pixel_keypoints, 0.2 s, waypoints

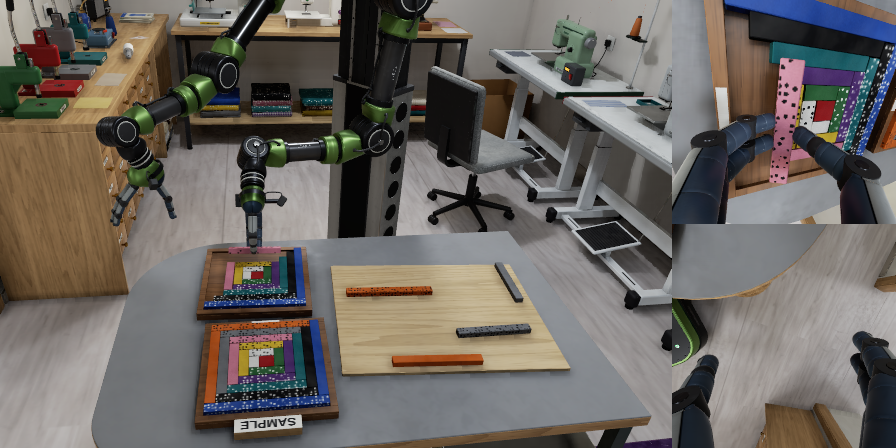R -497 -20 1395, -16 92 36, -79 10 -60, 126, tips 0 -75 146, 12 74 147, -12 74 147. L -207 56 1352, -1 98 20, 11 20 -97, 15, tips 0 16 145, 12 -16 147, -12 -16 146. Base. Camera 828, 4 -85 -52

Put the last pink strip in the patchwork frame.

R311421500 L413461502414532507415530496t500494498i500506498m500506498 B500500500
